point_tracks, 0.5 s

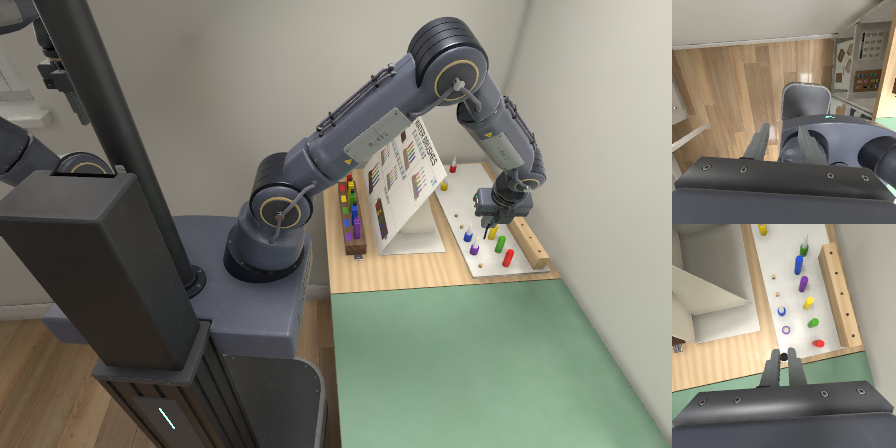R 369 -4 947, 5 45 89, 100 3 -7, 10. L -514 -226 841, 2 75 66, 100 4 -8, 40. Base. Camera 806, -2 -74 -67
0: (505.0, 195.7, 0.840)
1: (481.7, 221.1, 0.948)
2: (494.6, 221.4, 0.946)
10: (68.4, 60.3, 0.761)
11: (108.3, 117.9, 0.839)
12: (81.5, 117.3, 0.843)
base: (0.000, 0.000, 0.000)

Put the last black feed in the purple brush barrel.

0: (447.7, 184.5, 0.836)
1: (426.0, 214.5, 0.937)
2: (433.2, 212.4, 0.943)
10: (68.3, 60.3, 0.761)
11: (108.2, 117.9, 0.839)
12: (81.5, 117.3, 0.843)
